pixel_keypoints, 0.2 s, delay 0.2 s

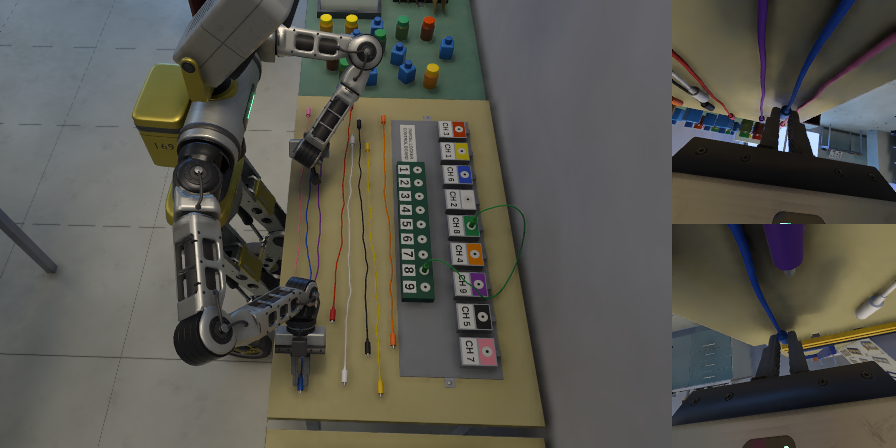R -80 353 1171, -2 98 19, 100 2 -1, 13. L -73 -237 1537, 1 -27 96, -100 -1 0, 13. Base. Camera 1205, 0 -53 -85

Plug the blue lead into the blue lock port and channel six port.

R470637429464708451473709450 L484355446480362453487361453 B500500500
